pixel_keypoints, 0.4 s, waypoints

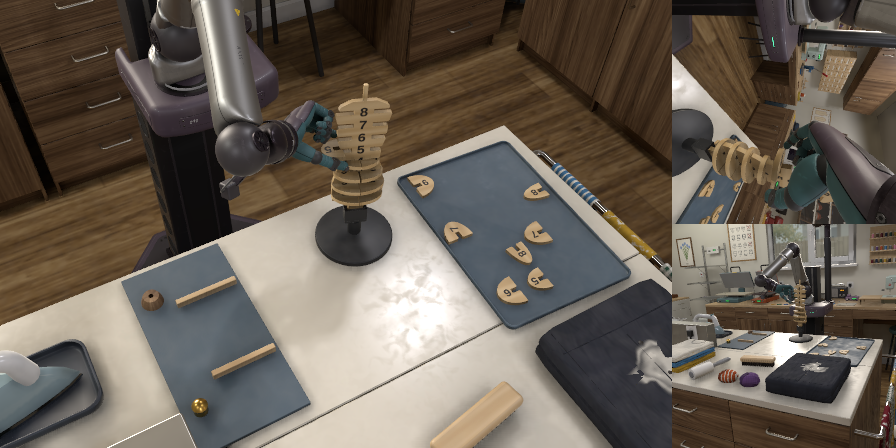R -1 -127 1215, 80 25 55, -21 -73 65, 44, tips 15 6 125, 15 88 126, 6 44 74, -10 41 64, -21 39 58. Base. Camera 1950, 1 -66 -75

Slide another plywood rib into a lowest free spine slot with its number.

R415356492482418484472364498t500481499i500517498m500500499r500499501l501500500 B500500500
